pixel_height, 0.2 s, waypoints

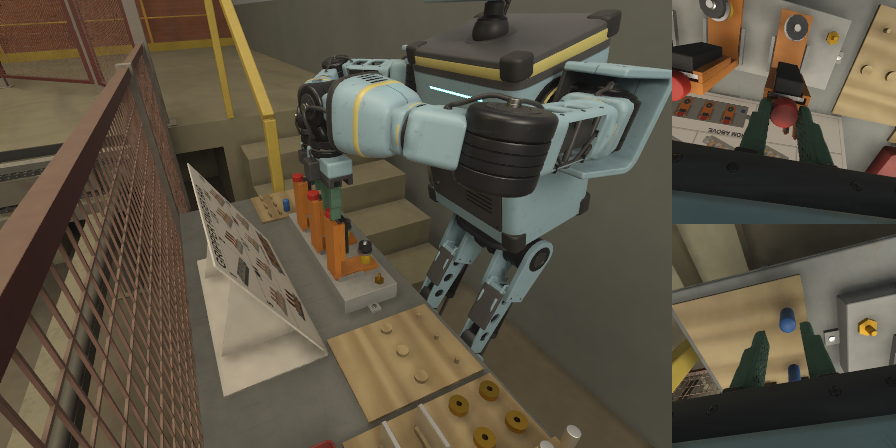R -81 472 1020, 0 100 0, 40 0 -92, 34. L -23 349 628, 0 100 0, 40 0 -92, 27. Base. Camera 546, -2 52 85, 100 4 0

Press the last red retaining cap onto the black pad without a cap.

R315182074499500500500 L331211190500501499474 B500500500
